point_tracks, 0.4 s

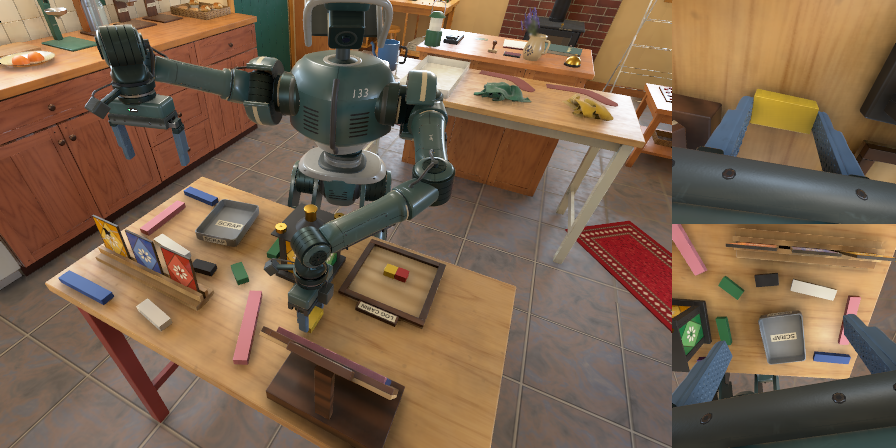R -367 -140 751, -3 76 64, -99 -13 10, 110. L -55 203 821, -3 77 64, 44 -57 70, 59. Base. Camera 1510, 3 -76 -64
0: (137.1, 96.8, 0.674)
1: (185.6, 158.1, 0.745)
2: (126.0, 151.1, 0.758)
10: (310.1, 277.7, 0.744)
11: (318.9, 301.1, 0.849)
12: (301.7, 327.1, 0.794)
base: (0.000, 0.000, 0.000)

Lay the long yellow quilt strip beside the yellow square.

10: (310.4, 273.0, 0.734)
11: (317.8, 298.8, 0.835)
12: (303.6, 321.7, 0.787)
